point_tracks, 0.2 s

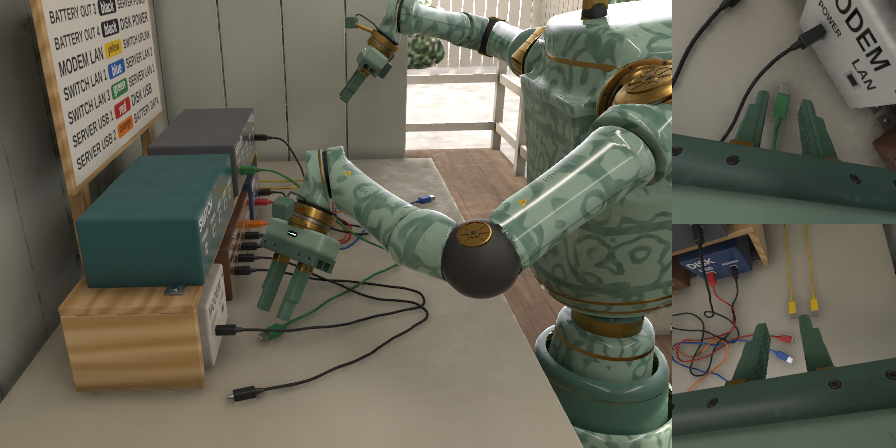R 23 -291 1414, -58 75 30, -1 -38 93, 31. L -88 120 907, -37 93 -8, -74 -24 63, 32. Base. Camera 1324, -2 -92 -39
0: (377.1, 49.4, 1.378)
1: (345.3, 96.0, 1.390)
2: (344.7, 91.8, 1.437)
10: (305.2, 228.9, 0.917)
11: (262.6, 300.2, 0.923)
12: (286.7, 311.6, 0.891)
base: (0.000, 0.000, 0.000)

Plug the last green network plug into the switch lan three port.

0: (377.0, 49.3, 1.378)
1: (345.3, 96.0, 1.390)
2: (344.7, 91.8, 1.437)
10: (306.1, 240.3, 0.927)
11: (265.1, 311.2, 0.934)
12: (289.5, 322.6, 0.902)
